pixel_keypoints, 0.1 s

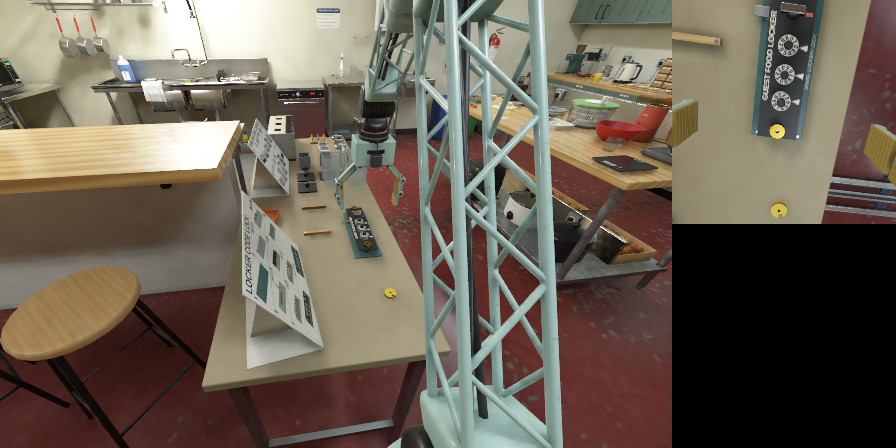R 111 -64 955, 0 81 59, 99 -8 11, 176. Base. Head -31 36. Camera 680, 0 -81 -59

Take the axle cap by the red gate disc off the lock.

R532430508507478509551473505 B500500500
